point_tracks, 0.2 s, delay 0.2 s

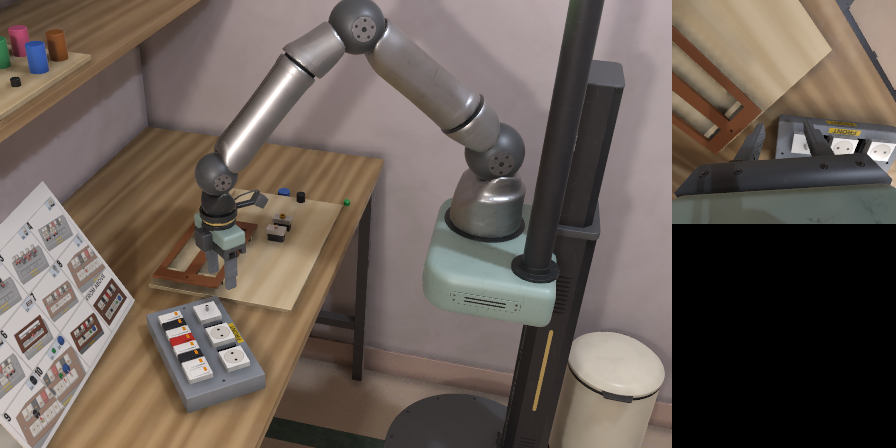R -222 99 1542, -3 85 53, 62 44 -65, 55. Base. Camera 996, 2 -85 -53
0: (218.1, 221.4, 1.478)
1: (211.0, 264.5, 1.566)
2: (231.1, 282.9, 1.517)
base: (0.000, 0.000, 0.000)

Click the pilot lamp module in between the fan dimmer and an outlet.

0: (244.8, 191.0, 1.573)
1: (232.9, 235.4, 1.654)
2: (260.9, 247.4, 1.619)
